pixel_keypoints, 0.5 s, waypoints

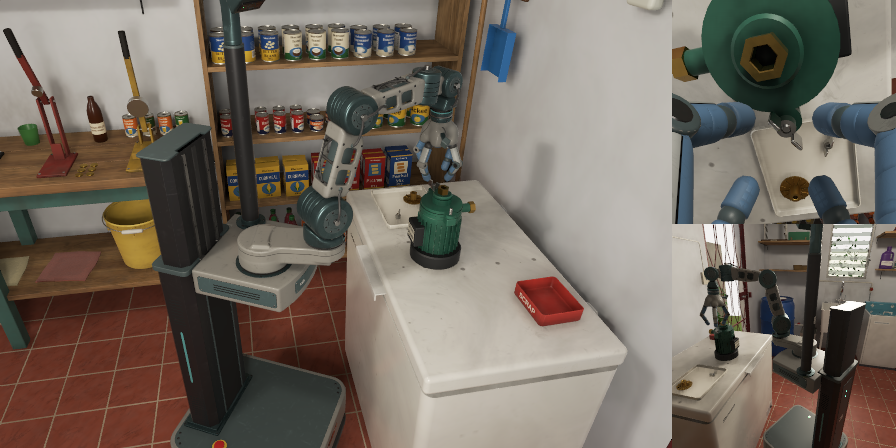R 288 -154 1478, 3 82 58, -69 -40 60, 62, tips 0 -41 158, 40 0 157, 0 40 158, -40 0 157. Base. Camera 927, 1 -84 -54

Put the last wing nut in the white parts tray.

R601361498605426497592409501t500500500i500500500m500500500r500500500 B500500500
